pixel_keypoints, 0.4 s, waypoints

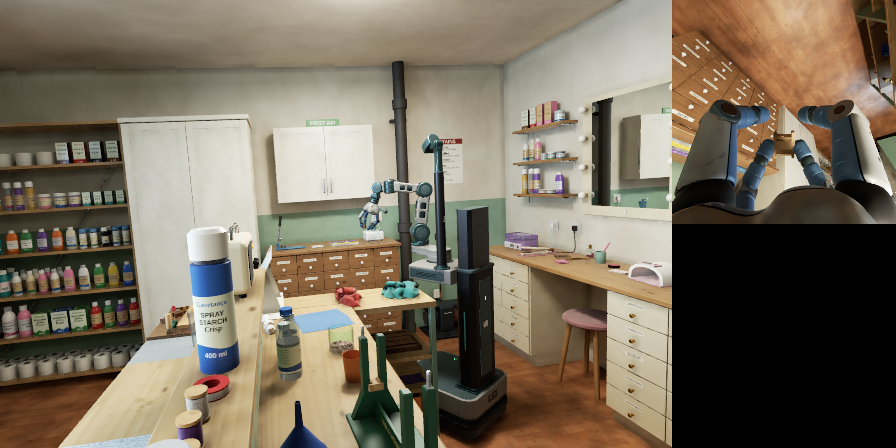R 200 11 2515, -27 93 27, -93 -17 -34, 50, tips 0 -38 158, 38 0 157, 0 31 158, -31 0 159. Base. Camera 564, -6 -99 -10

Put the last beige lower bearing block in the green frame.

R535475500533502499526500501t500500500i500500500m500493498r507500498 B372512385
